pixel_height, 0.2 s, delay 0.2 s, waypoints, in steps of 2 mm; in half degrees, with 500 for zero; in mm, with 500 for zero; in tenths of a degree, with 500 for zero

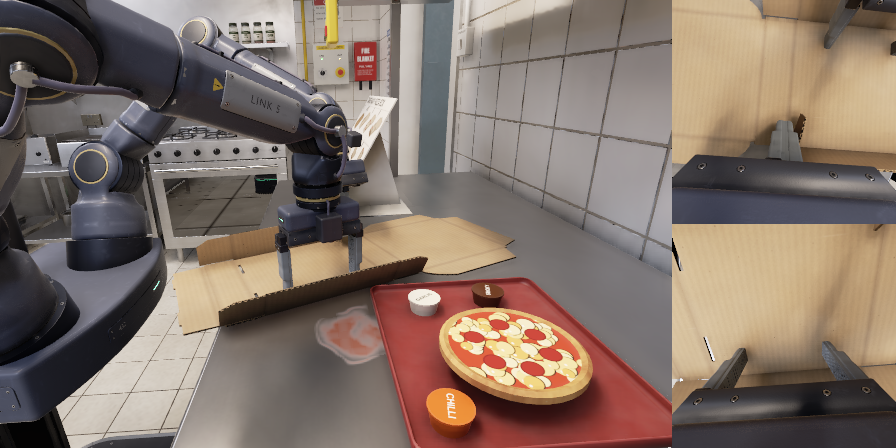R -31 275 526, 0 100 0, 90 0 43, 99. L 12 251 703, 17 92 -36, -90 0 -43, 0. Base. Camera 1170, -1 33 94, 100 4 0

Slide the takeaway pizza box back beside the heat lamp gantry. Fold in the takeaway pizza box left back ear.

R322282444500500500501 L322228457516500508500 B500500500
